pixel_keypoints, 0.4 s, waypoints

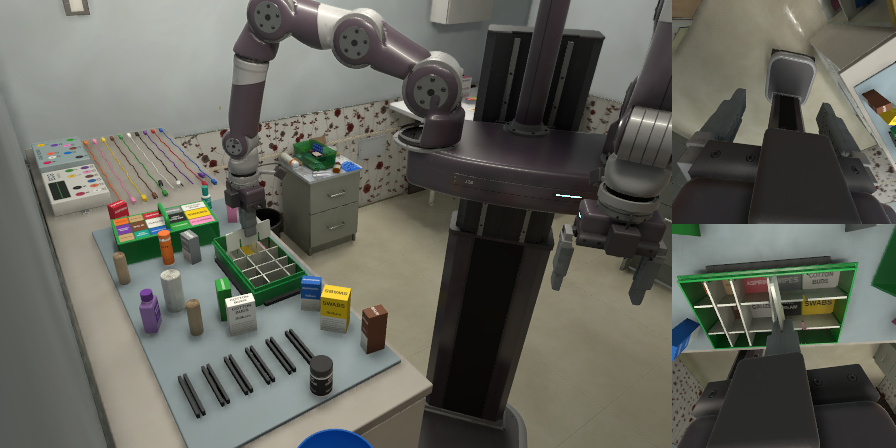R -208 15 1155, -1 87 50, -65 -38 66, 2. L 372 88 694, -2 86 51, -96 -16 24, 94. Base. Camera 718, 2 -86 -50

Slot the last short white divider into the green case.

R405434524412503521407496526 L783481500715579500801602500 B500500500
